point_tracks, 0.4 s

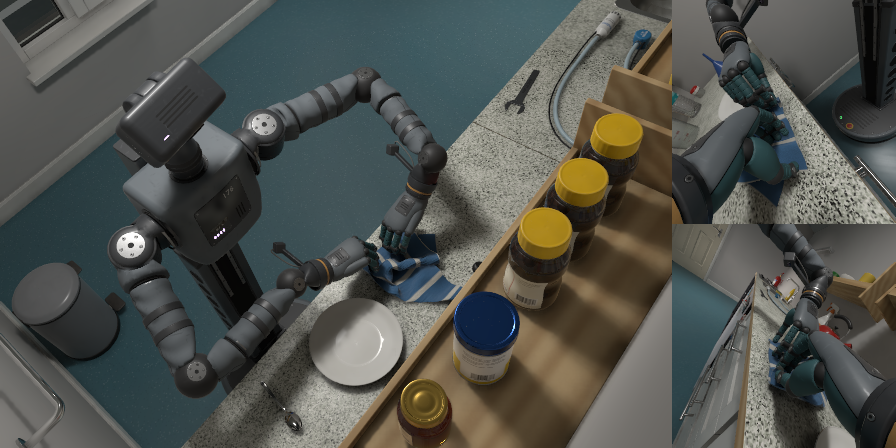R 67 79 1372, 50 23 83, 64 -74 -18, 0, tips 16 41 123, 19 56 125, 5 53 125, -13 48 121, -28 50 109. L 149 28 1411, 14 56 82, 70 -64 32, 45, tips 15 -17 125, 21 -77 125, 4 -77 125, -12 -77 121, -28 -79 109. Camera 2136, -14 -56 -82
0: (338.0, 247.3, 1.272)
1: (361.4, 261.0, 1.374)
2: (367.1, 254.6, 1.370)
3: (0.016, 0.041, 0.123)
4: (0.019, 0.056, 0.125)
5: (0.005, 0.053, 0.125)
6: (-0.013, 0.048, 0.121)
7: (-0.028, 0.050, 0.109)
10: (395.4, 205.0, 1.313)
11: (407.5, 226.1, 1.421)
12: (389.0, 243.8, 1.401)
13: (0.015, -0.017, 0.125)
14: (0.021, -0.077, 0.125)
15: (0.004, -0.077, 0.125)
16: (-0.012, -0.077, 0.121)
17: (-0.028, -0.079, 0.109)

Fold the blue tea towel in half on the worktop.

0: (338.1, 247.3, 1.272)
1: (361.4, 261.0, 1.374)
2: (367.1, 254.5, 1.370)
3: (0.020, 0.071, 0.106)
4: (0.020, 0.035, 0.116)
5: (0.005, 0.044, 0.120)
6: (-0.012, 0.048, 0.122)
10: (394.4, 206.5, 1.314)
11: (405.0, 228.8, 1.421)
12: (389.7, 243.6, 1.404)
13: (0.015, -0.023, 0.125)
14: (0.021, -0.071, 0.125)
15: (0.004, -0.071, 0.125)
16: (-0.012, -0.072, 0.121)
17: (-0.028, -0.073, 0.109)
